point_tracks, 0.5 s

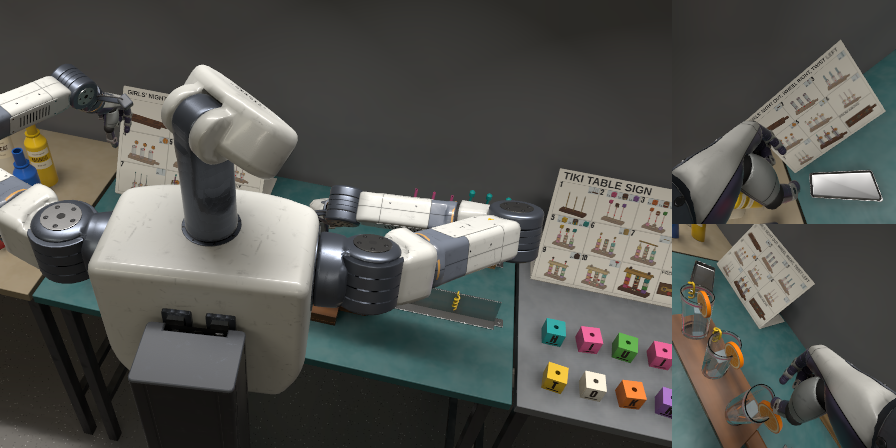R -37 31 1466, -8 70 71, -25 -70 67, 11, tips 15 28 125, 15 65 126, 7 44 74, -10 40 66, -21 39 59. L -507 -210 1523, -7 70 71, -24 68 -69, 27, tips 15 -18 124, 15 -76 126, 7 -44 74, -10 -40 66, -21 -39 59. Base. Camera 1281, 7 -70 -71
0: (321.8, 198.0, 1.381)
1: (320.2, 241.5, 1.455)
2: (317.0, 231.7, 1.476)
3: (0.015, 0.028, 0.125)
4: (0.015, 0.065, 0.126)
5: (0.007, 0.044, 0.074)
6: (-0.010, 0.040, 0.066)
7: (-0.021, 0.039, 0.059)
10: (110.7, 90.8, 1.438)
11: (115.0, 139.8, 1.507)
12: (124.5, 128.2, 1.540)
13: (0.015, -0.018, 0.124)
14: (0.015, -0.076, 0.126)
15: (0.007, -0.044, 0.074)
16: (-0.010, -0.040, 0.066)
17: (-0.021, -0.039, 0.059)
base: (0.000, 0.000, 0.000)

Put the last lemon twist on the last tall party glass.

0: (377.3, 209.9, 1.386)
1: (375.2, 251.9, 1.463)
2: (366.7, 243.5, 1.479)
5: (0.007, 0.044, 0.073)
10: (110.9, 90.9, 1.438)
11: (115.1, 139.9, 1.507)
12: (124.6, 128.4, 1.540)
13: (0.015, -0.017, 0.124)
15: (0.007, -0.044, 0.073)
